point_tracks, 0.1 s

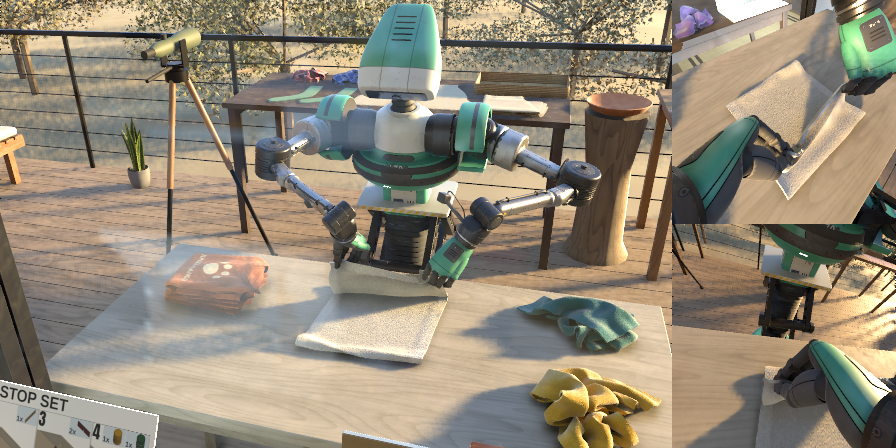R 11 102 1655, -27 79 55, 64 -28 72, 0, tips 16 40 124, 22 50 126, 3 48 126, -13 47 122, -27 48 109. L 235 128 1591, -18 51 84, 63 -60 50, 0, tips 19 -46 123, 22 -56 127, 3 -45 125, -12 -47 122, -27 -47 109. Base. Camera 1733, -4 -89 -45
0: (352.2, 225.8, 1.590)
1: (336.7, 263.7, 1.648)
2: (341.6, 261.1, 1.663)
3: (0.016, 0.040, 0.124)
4: (0.022, 0.050, 0.126)
5: (0.003, 0.048, 0.126)
6: (-0.013, 0.047, 0.122)
7: (-0.027, 0.048, 0.109)
10: (445.2, 251.7, 1.491)
11: (431.7, 272.0, 1.596)
12: (427.2, 277.2, 1.586)
13: (0.019, -0.046, 0.123)
14: (0.022, -0.056, 0.127)
15: (0.003, -0.045, 0.125)
16: (-0.012, -0.047, 0.122)
17: (-0.027, -0.047, 0.109)
base: (0.000, 0.000, 0.000)

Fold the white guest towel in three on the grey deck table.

0: (349.5, 234.3, 1.580)
1: (335.2, 272.4, 1.640)
2: (340.2, 269.8, 1.654)
3: (0.021, 0.078, 0.101)
4: (0.018, 0.027, 0.114)
5: (0.005, 0.036, 0.119)
7: (-0.027, 0.047, 0.108)
10: (443.5, 261.0, 1.483)
11: (431.6, 281.4, 1.588)
12: (427.2, 286.7, 1.578)
13: (0.021, -0.079, 0.101)
14: (0.018, -0.025, 0.113)
15: (0.006, -0.036, 0.119)
17: (-0.027, -0.048, 0.109)
